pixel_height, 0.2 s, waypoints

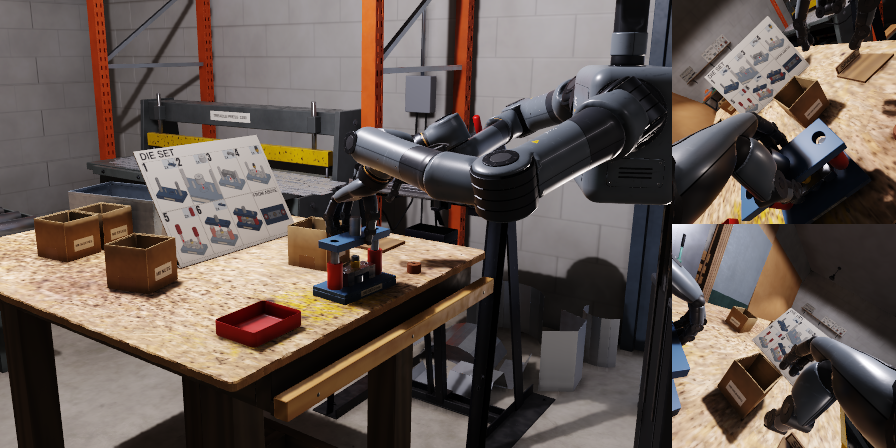R 90 320 1610, -39 92 2, -91 -38 16, 63, tips 16 7 124, 27 86 125, 6 86 124, -13 40 67. L 40 376 1410, -2 100 1, 72 2 -70, 48, tips 17 -13 124, 26 -78 125, 6 -77 125, -15 -77 121. Base. Camera 499, 0 24 97, 100 0 0

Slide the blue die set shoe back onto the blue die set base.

R374188180500500500499t500500500i500500500m500500500r500501500 L355236117500500500485t503466492i499519496m500511496r498503500
